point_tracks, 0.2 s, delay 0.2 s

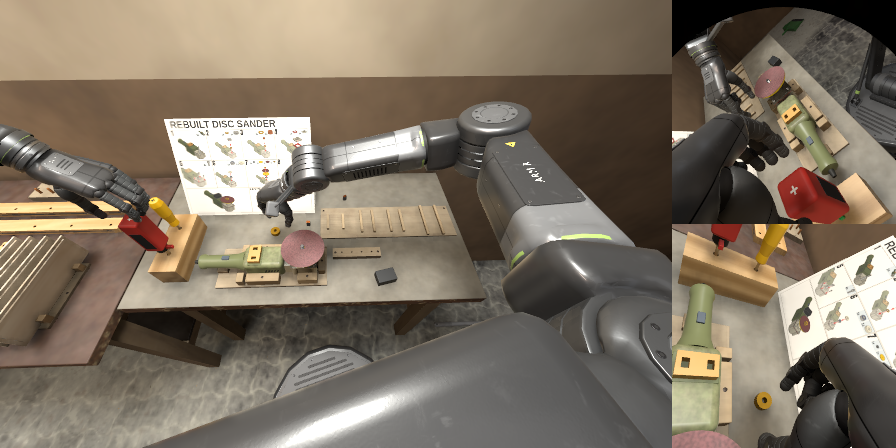R -153 -15 623, -3 61 79, -88 -39 27, 29, tips 15 16 125, 15 76 126, 6 43 75, -10 40 66, -21 39 60. L -453 -20 493, 0 59 81, -100 -4 3, 62, tips 15 -8 124, 21 -85 125, 4 -86 125, -12 -86 122, -28 -88 109. Base. Head -17 53. Camera 640, 0 -59 -81
0: (267.9, 183.6, 0.528)
1: (284.5, 221.0, 0.617)
2: (269.3, 213.9, 0.630)
3: (0.015, 0.016, 0.125)
4: (0.015, 0.076, 0.126)
5: (0.006, 0.043, 0.075)
6: (-0.010, 0.040, 0.066)
7: (-0.021, 0.039, 0.060)
10: (64.4, 169.0, 0.395)
11: (98.5, 212.5, 0.494)
12: (136.9, 214.2, 0.492)
13: (0.015, -0.008, 0.124)
14: (0.021, -0.085, 0.125)
15: (0.004, -0.086, 0.125)
16: (-0.012, -0.086, 0.122)
17: (-0.028, -0.088, 0.109)
base: (0.000, 0.000, 0.000)
head: (-0.304, 0.934)

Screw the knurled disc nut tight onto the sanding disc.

0: (262.1, 188.1, 0.579)
1: (278.3, 221.3, 0.669)
2: (265.3, 215.2, 0.682)
3: (0.015, 0.018, 0.124)
4: (0.015, 0.075, 0.125)
6: (-0.011, 0.040, 0.066)
7: (-0.021, 0.040, 0.060)
10: (64.8, 169.0, 0.396)
11: (98.8, 212.5, 0.494)
12: (137.1, 214.2, 0.492)
13: (0.016, -0.008, 0.124)
14: (0.021, -0.086, 0.125)
17: (-0.028, -0.087, 0.109)
